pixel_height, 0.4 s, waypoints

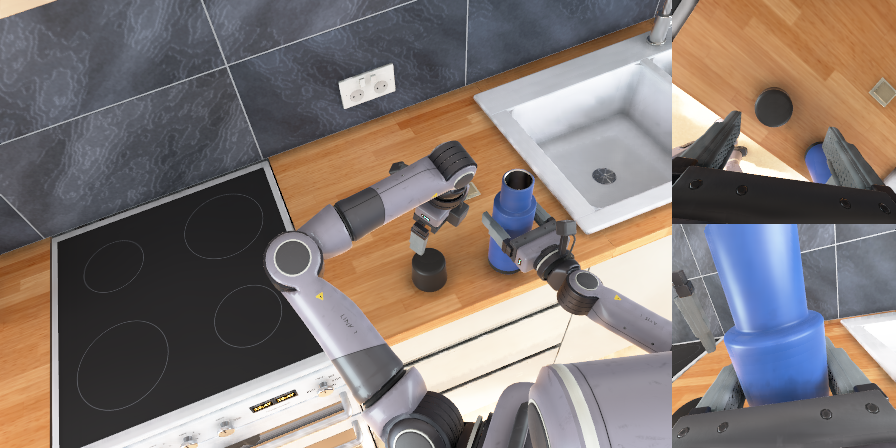R 193 868 667, -41 0 91, 91 1 41, 76. L 50 848 628, -14 98 15, 67 -2 74, 94. Camera 1014, -13 78 61, 99 16 0

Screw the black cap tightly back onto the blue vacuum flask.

R506210146500500500490 L427246114486496484500
